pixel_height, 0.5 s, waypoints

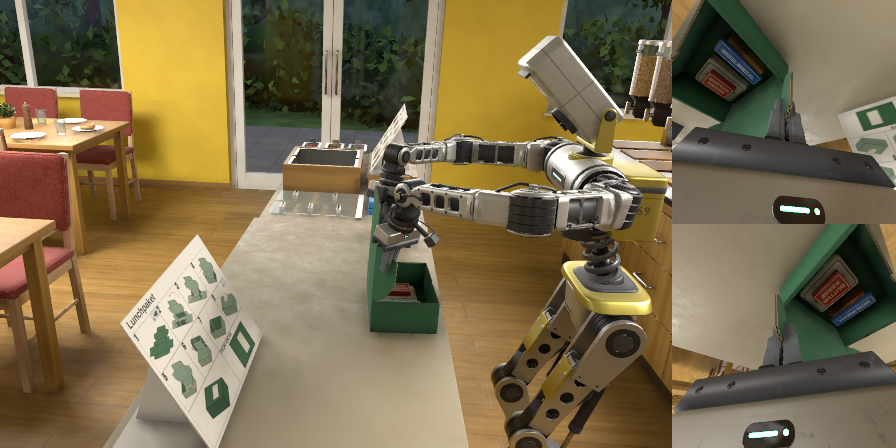R 141 571 1561, -20 96 -20, 75 3 -66, 2. L 137 570 1268, -20 96 21, -78 -3 -62, 2. Base. Camera 762, 1 34 94, 100 -3 0

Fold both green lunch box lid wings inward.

R385228188496562506498 L392264189504437506498 B501500500
